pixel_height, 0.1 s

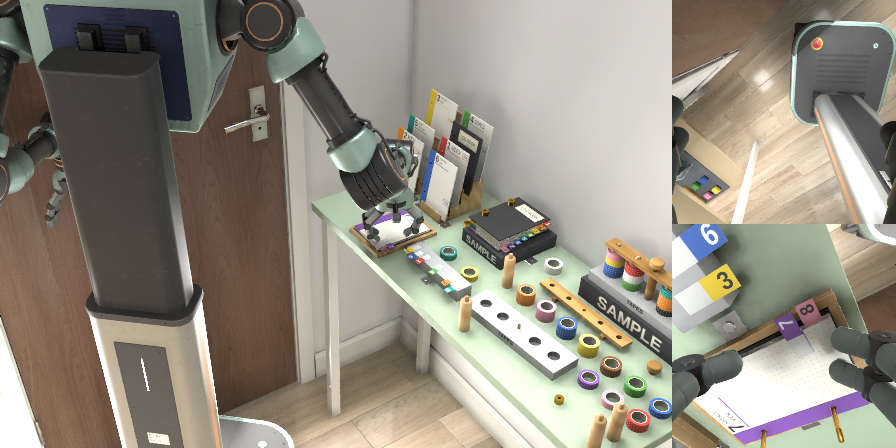R 111 1161 1568, -1 99 12, -100 0 -8, 55, tips 0 -35 134, 12 37 139, -12 37 139. L -579 1067 1505, -1 100 0, 98 1 -20, 126, tips 0 75 145, 12 -74 147, -12 -74 147. Base. Camera 1206, -1 58 81, 100 2 0

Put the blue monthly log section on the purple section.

R394226061513510492545t500473511i500527508m500527508 L082221139
